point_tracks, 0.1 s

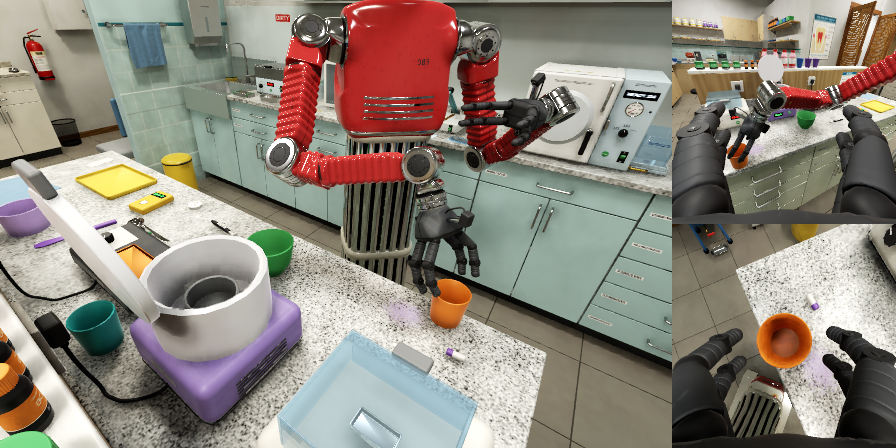R 230 111 668, 25 96 9, -86 26 -44, 93, tips 18 -54 146, 18 55 146, -18 55 146, -18 -55 146. L 345 -224 736, -88 30 -37, -47 -50 73, 126, tips 18 74 147, 18 -74 147, -18 -74 147, -18 74 147. Camera 1445, 2 -84 -53
0: (435.1, 220.7, 0.657)
1: (467.3, 268.7, 0.693)
2: (427.7, 287.5, 0.643)
3: (0.018, -0.054, 0.146)
4: (0.018, 0.055, 0.146)
5: (-0.018, 0.055, 0.146)
6: (-0.018, -0.055, 0.146)
10: (525.6, 113.5, 0.780)
11: (464.8, 114.6, 0.790)
12: (518.2, 132.5, 0.683)
13: (0.018, 0.074, 0.147)
14: (0.018, -0.074, 0.147)
15: (-0.018, -0.074, 0.147)
16: (-0.018, 0.074, 0.147)

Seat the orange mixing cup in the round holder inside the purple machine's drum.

0: (437.0, 233.4, 0.661)
1: (466.4, 281.8, 0.693)
2: (432.7, 298.6, 0.650)
3: (0.018, -0.048, 0.146)
4: (0.018, 0.043, 0.146)
5: (-0.018, 0.043, 0.146)
6: (-0.018, -0.043, 0.146)
10: (525.5, 113.5, 0.780)
11: (464.7, 114.6, 0.790)
12: (518.1, 132.5, 0.683)
